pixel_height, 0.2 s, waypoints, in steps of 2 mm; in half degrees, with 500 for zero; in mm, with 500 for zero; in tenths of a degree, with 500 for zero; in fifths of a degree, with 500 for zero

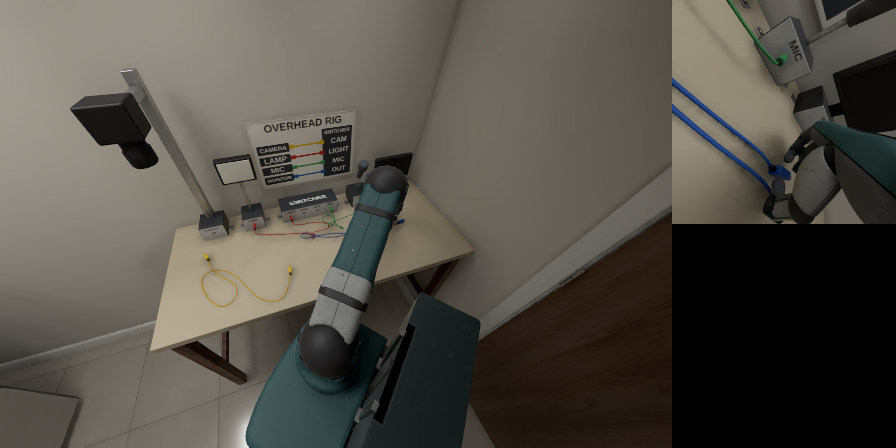R 277 759 753, 42 91 4, -9 0 100, 16, tips 17 25 107, 17 68 108, 7 43 74. Base. Head -59 47. Camera 1629, 0 73 69, 100 0 0

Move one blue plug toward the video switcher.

R393218434501501501501t500500500i500501500m500500499 B500500500
